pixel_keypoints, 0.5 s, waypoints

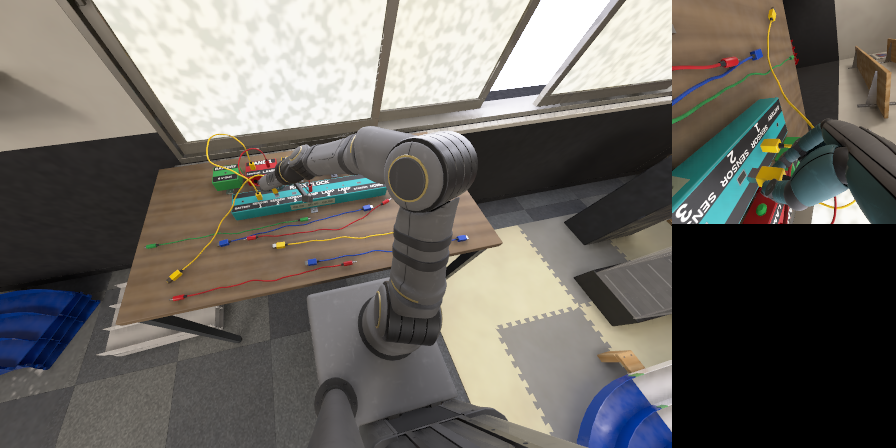R -193 -111 697, -12 2 99, -98 15 -12, 4, tips 14 27 105, 14 50 106, 5 38 53. Base. Camera 626, 0 -53 -85

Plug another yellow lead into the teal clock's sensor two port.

R430433516439445512435445514t502508498i499492498m500500500 B500500500
